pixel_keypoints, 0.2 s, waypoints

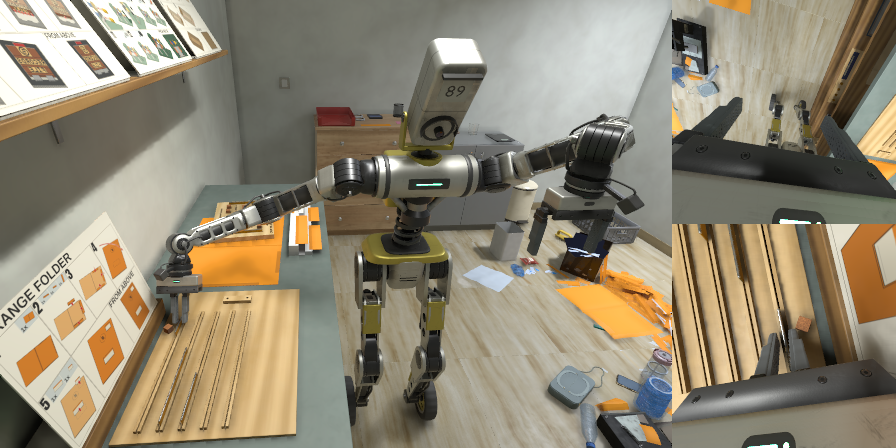R -436 264 1013, 2 100 -2, -100 1 -7, 15. L 448 46 719, -2 88 48, -100 3 -9, 110. Base. Camera 1603, 2 -88 -48

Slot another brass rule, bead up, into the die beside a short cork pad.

R344575500348639500341639501 L744450500
